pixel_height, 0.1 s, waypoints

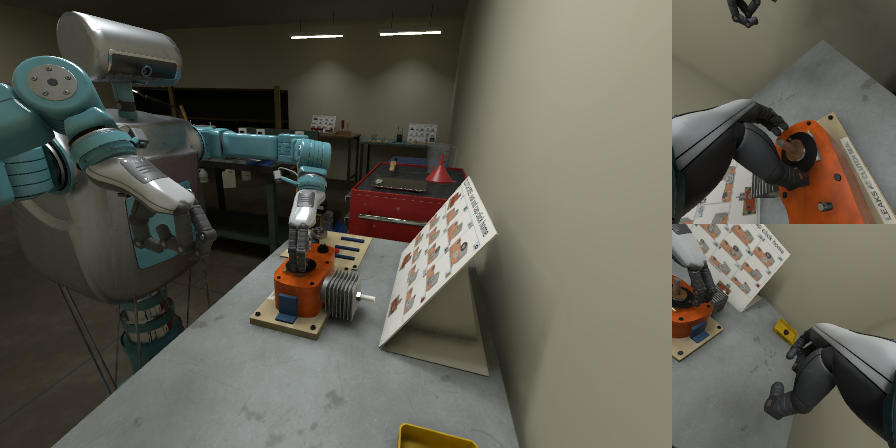R -209 196 357, 0 100 0, 95 0 -30, 27, tips 16 18 106, 16 76 108, 6 43 74. L -65 300 575, 0 100 0, 4 0 100, 73, tips 15 -3 125, 24 -91 126, 6 -91 126. Base. Camera 430, 1 37 93, 100 -3 0

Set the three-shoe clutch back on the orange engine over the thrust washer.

R175257233500500500499t500500501i500500500m500500499 L300237170500499500501t500500500i500500500m500500500 B501500500
